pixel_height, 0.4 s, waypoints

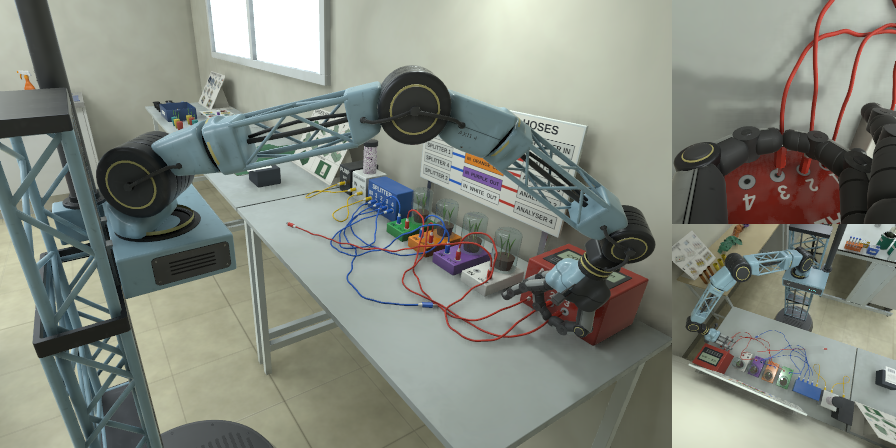R 485 612 778, -16 94 30, -53 -34 78, 0, tips 0 -14 159, 30 95 176, 0 8 161, -30 95 176. Base. Camera 659, 0 43 90, 100 0 0

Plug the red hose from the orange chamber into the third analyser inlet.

R548318043500501499500t500512493i500500500m500481487r500500500 B500500500
